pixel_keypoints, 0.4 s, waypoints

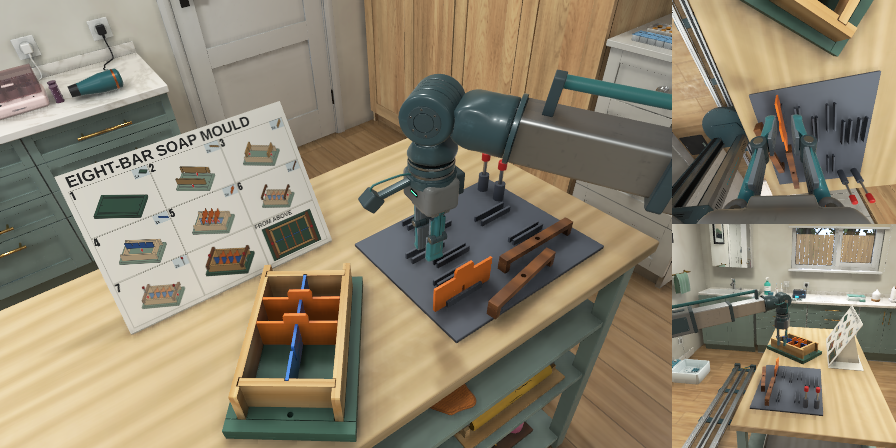R 144 32 739, 10 77 63, -40 -55 73, 19. Base. Camera 657, -10 -77 -63

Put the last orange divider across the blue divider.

R634440544637541541619522537 B500500500
